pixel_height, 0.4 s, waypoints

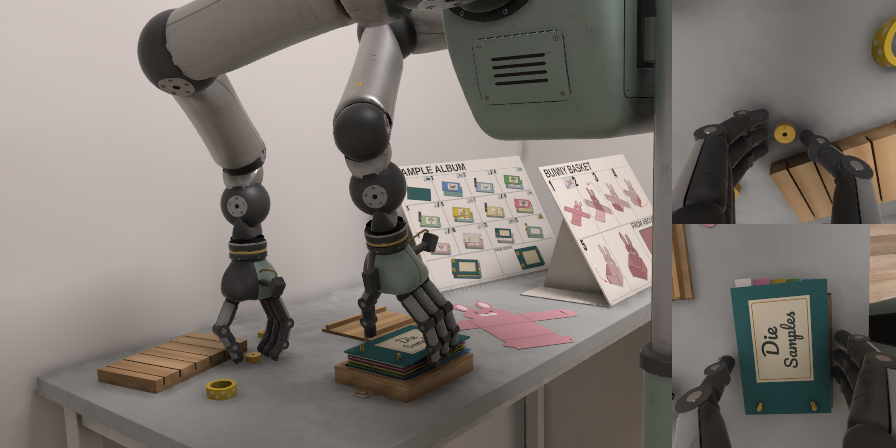R 88 317 1036, 15 96 23, 74 4 -67, 114, tips 0 -68 145, 23 65 146, 0 64 146, -23 63 146. L -146 356 1131, -1 100 0, -85 -1 -52, 35, tips 0 27 145, 23 -26 146, 0 -25 147, -23 -25 146. Base. Camera 376, -1 14 99, 100 4 0

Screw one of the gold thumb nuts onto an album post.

R404324078500500500511t500495500i500505500m500506500r500508500 L252348020500500500499t500500500i500500500m500501500r500500500 B500500500
